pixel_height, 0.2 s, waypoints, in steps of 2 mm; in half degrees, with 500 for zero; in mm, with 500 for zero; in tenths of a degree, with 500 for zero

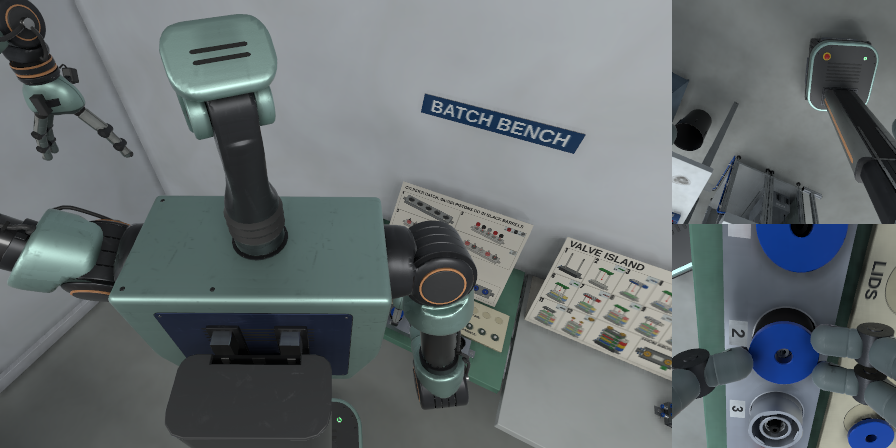R 202 1040 549, -2 100 -1, 32 2 95, 31, tips 0 -25 130, 12 22 131, -12 23 131. L -482 436 576, 0 100 0, 100 0 0, 126, tips 0 75 145, 12 -74 147, -12 -74 147. Base. Camera 1882, 1 75 66, 100 -1 0

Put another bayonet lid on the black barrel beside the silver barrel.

R396312420500503500486t500517490i500487494m500485493 L086149723500500500500 B500500500
